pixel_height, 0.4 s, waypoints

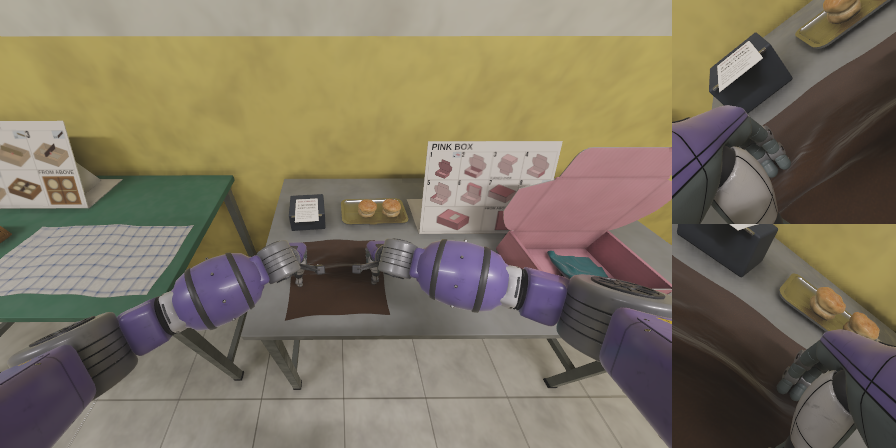R 107 567 381, 0 100 1, -3 -1 100, 56, tips 14 8 124, 21 78 125, 4 80 125, -12 77 122. L -101 567 376, 1 100 1, 3 1 -100, 57, tips 14 -7 124, 21 -79 125, 4 -79 125, -13 -77 122. Base. Head 0 45. Camera 581, 0 71 71, 100 0 0

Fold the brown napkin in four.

R371269008500500500479t501505501i500493500m500494500r500492500 L300271007500500500486t501492500i500507500m500506500r500509500 B500500500
